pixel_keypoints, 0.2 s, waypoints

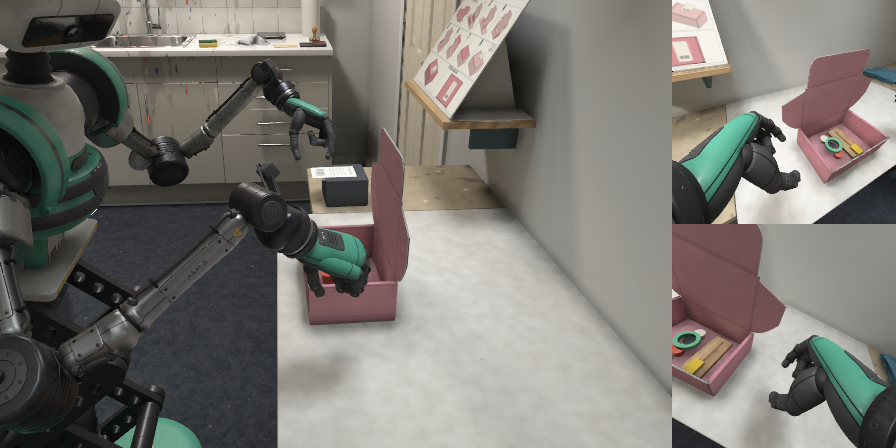R 5 96 880, 1 72 69, 99 -12 12, 27, tips 15 18 124, 15 76 125, 7 43 74, -10 40 66, -21 39 59. L -49 -152 1261, 2 98 -18, -100 3 6, 33, tips 16 -13 124, 15 -80 126, 6 -44 73, -10 -40 65, -21 -39 58. Base. Camera 1415, 1 -90 -43

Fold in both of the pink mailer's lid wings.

R524494454504563479532559478t500503500i500496500m500500501r500501500l500500501 L493310517484380499506379502t500495500i500505500m500499501r499500501l500500501 B500500500
